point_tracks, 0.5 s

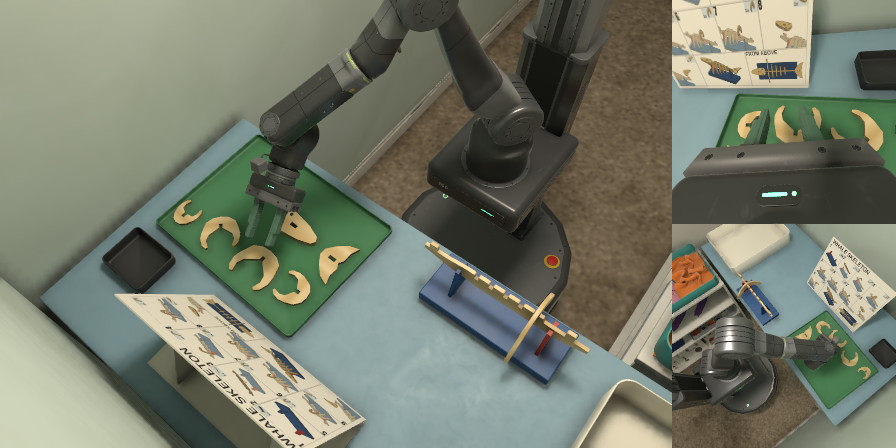R -156 25 1260, -34 93 13, -85 -37 38, 41. Base. Camera 1185, -7 -52 -85
0: (278.5, 180.5, 1.244)
1: (271.4, 240.5, 1.249)
2: (247.8, 229.5, 1.272)
base: (0.000, 0.000, 0.000)

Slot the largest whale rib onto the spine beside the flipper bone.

0: (275.3, 194.2, 1.288)
1: (264.9, 251.5, 1.294)
2: (242.3, 239.2, 1.314)
